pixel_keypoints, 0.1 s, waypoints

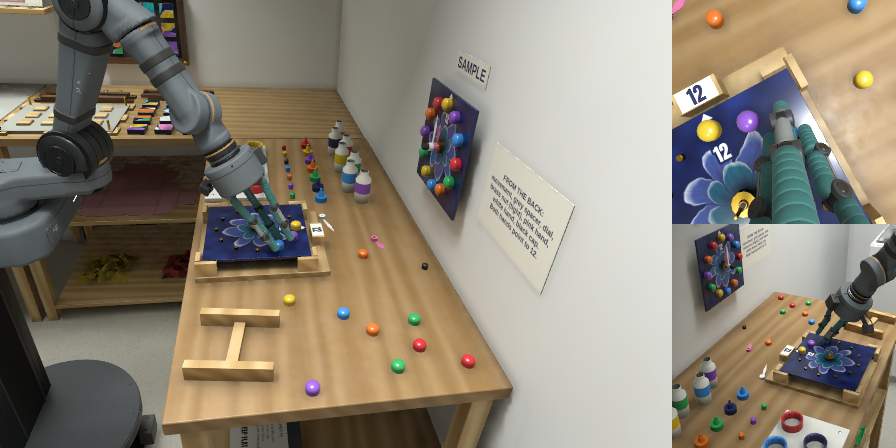R -117 30 956, 46 78 42, 36 27 -89, 27. Camera 591, 6 -85 -52

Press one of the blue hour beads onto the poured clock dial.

R412452501439515506447528496
